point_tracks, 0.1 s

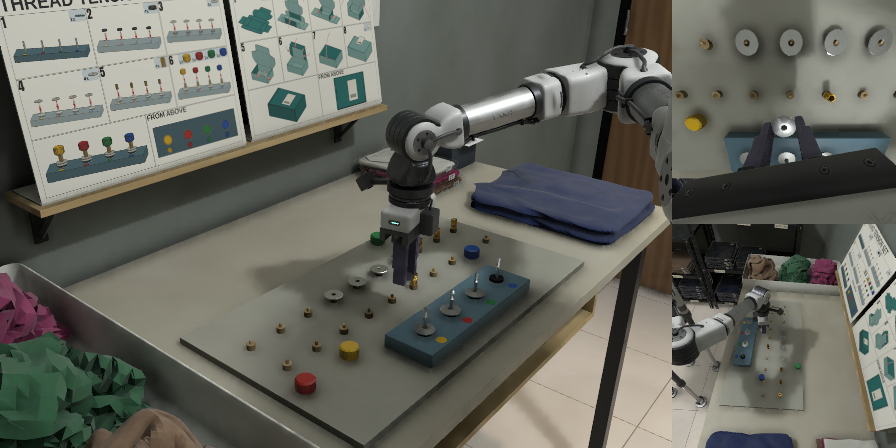R 109 76 1104, -2 91 41, 47 -35 81, 31. Base. Camera 597, 0 -92 -40
0: (408.3, 200.8, 1.055)
1: (397.6, 277.4, 1.083)
2: (410.0, 264.4, 1.124)
base: (0.000, 0.000, 0.000)

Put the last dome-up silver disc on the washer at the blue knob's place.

0: (437.8, 189.5, 1.066)
1: (426.1, 264.8, 1.097)
2: (438.0, 254.0, 1.133)
